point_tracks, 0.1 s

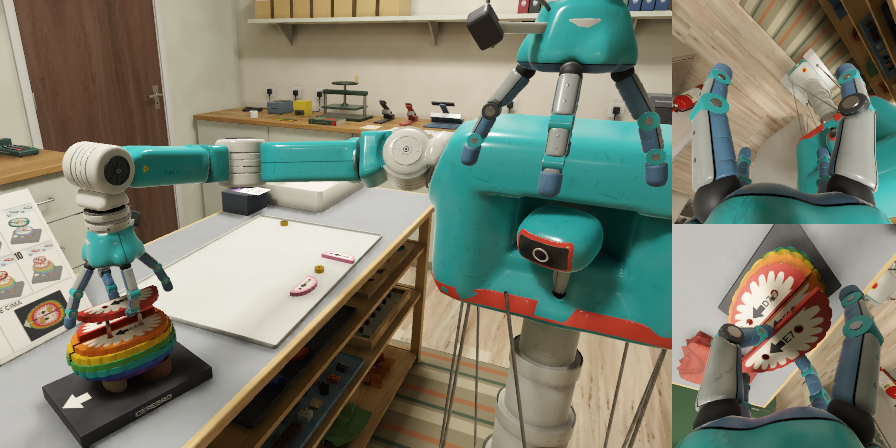R -330 122 743, -1 94 35, 73 25 -64, 38, tips 0 -25 122, 76 0 121, 0 27 122, -75 0 122. L 189 -53 413, -1 94 35, -89 -16 42, 126, tips 0 73 123, 73 0 123, 0 -73 123, -73 0 123. Base. Camera 550, 1 -94 -35
0: (108.9, 229.4, 0.700)
1: (112.9, 295.4, 0.761)
2: (129.5, 308.6, 0.724)
3: (0.000, -0.025, 0.122)
4: (0.076, 0.000, 0.121)
5: (0.000, 0.027, 0.122)
6: (-0.075, 0.000, 0.122)
10: (581.9, 8.7, 0.371)
11: (469.5, 152.8, 0.443)
12: (655.5, 171.9, 0.382)
13: (0.000, 0.073, 0.123)
14: (0.073, 0.000, 0.123)
15: (0.000, -0.073, 0.123)
16: (-0.073, 0.000, 0.123)
base: (0.000, 0.000, 0.000)

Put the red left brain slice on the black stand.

0: (109.9, 234.9, 0.705)
1: (115.8, 301.7, 0.761)
2: (128.2, 311.7, 0.733)
3: (0.000, 0.008, 0.101)
4: (0.075, 0.000, 0.122)
5: (0.000, -0.018, 0.087)
6: (-0.076, 0.000, 0.122)
10: (582.5, 8.8, 0.370)
11: (469.8, 153.1, 0.443)
12: (656.1, 172.3, 0.381)
